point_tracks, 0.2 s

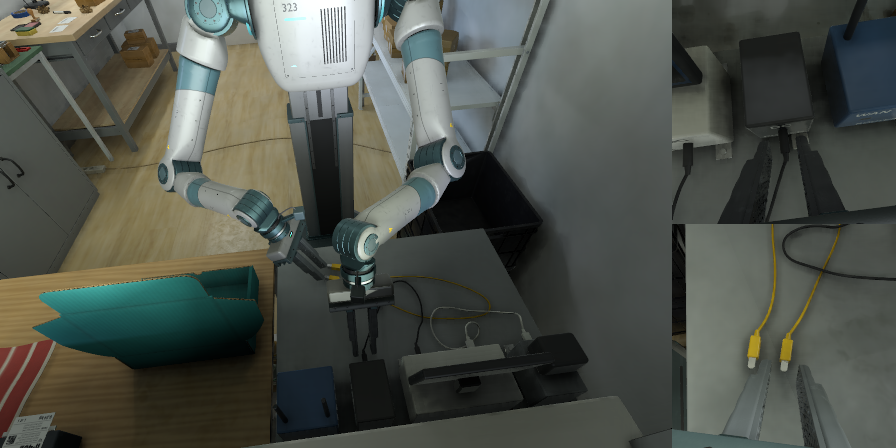R -44 126 893, 56 62 54, -20 74 -64, 28. L 61 267 710, 9 92 38, -99 11 -4, 28. Base. Camera 788, -5 -67 -74
0: (291.0, 243.1, 0.828)
1: (320.9, 261.9, 0.909)
2: (316.8, 276.6, 0.878)
10: (359.6, 300.2, 0.665)
11: (352.2, 347.9, 0.709)
12: (373.9, 345.1, 0.711)
base: (0.000, 0.000, 0.000)

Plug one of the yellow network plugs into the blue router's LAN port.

0: (295.0, 248.1, 0.845)
1: (324.1, 266.8, 0.924)
2: (319.8, 281.3, 0.893)
10: (358.3, 284.5, 0.649)
11: (350.8, 334.2, 0.694)
12: (373.1, 331.3, 0.695)
